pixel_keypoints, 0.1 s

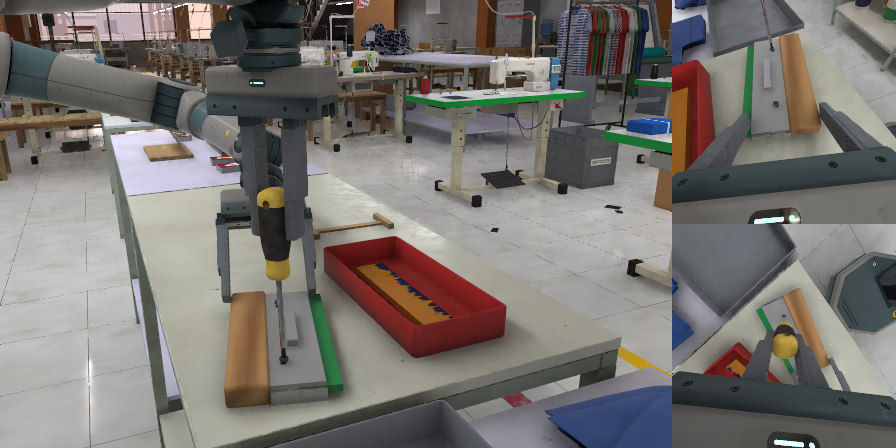R -63 1 638, 2 95 31, -90 -12 42, 31. L -97 94 851, 12 84 -52, -99 6 -12, 111. Base. Camera 389, -2 -95 -31

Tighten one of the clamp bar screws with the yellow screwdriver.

R439338498448509502442502495 L428491500389600501476590501
